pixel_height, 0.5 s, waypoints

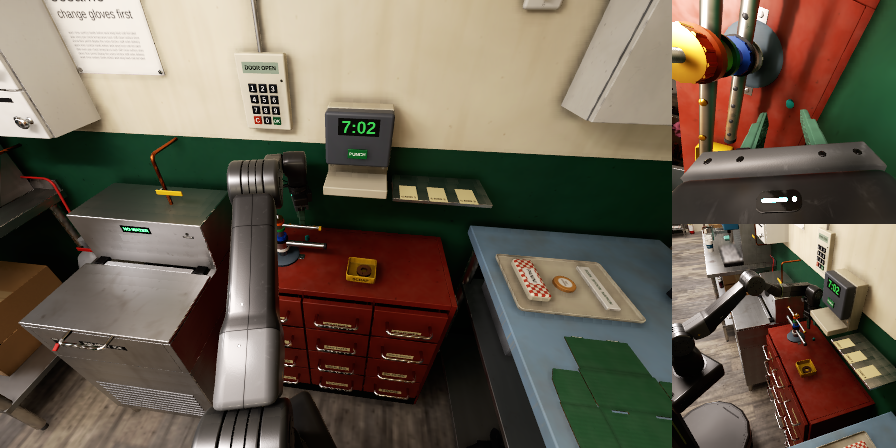R -131 638 848, 0 100 0, -27 0 96, 46. Base. Camera 756, 0 62 79, 100 0 0

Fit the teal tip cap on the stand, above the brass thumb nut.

R306231038500470500500 B500500500
